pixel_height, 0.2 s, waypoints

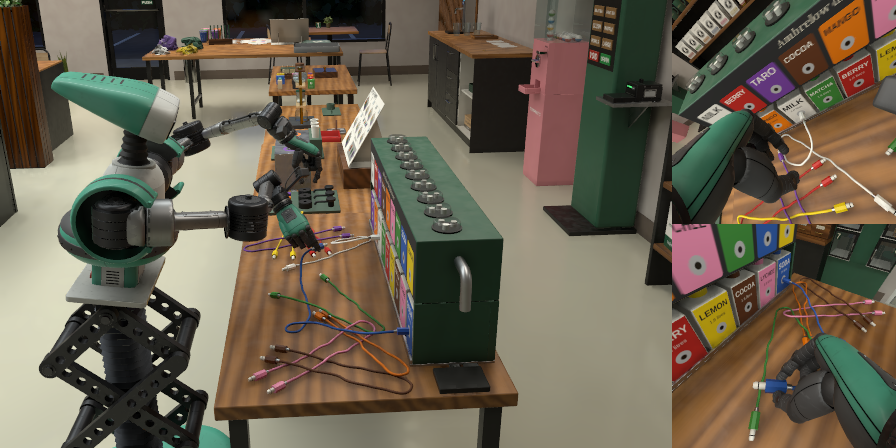R -68 748 1784, 47 87 18, 28 5 -96, 3, tips 12 34 123, 17 58 125, 6 46 62, -10 43 56, -22 42 51. L -92 614 1981, 0 100 -1, -98 0 -22, 13, tips 15 -27 124, 15 -67 126, 6 -43 74, -10 -41 66, -22 -40 59. Base. Camera 875, -1 36 93, 100 2 0

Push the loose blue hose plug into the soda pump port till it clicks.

R311242154506509501497t510528488i505472486m500499501r500500500l500500500 L307178262500500500501t500500500i500500500m500500500r500500500l500500500 B500500500
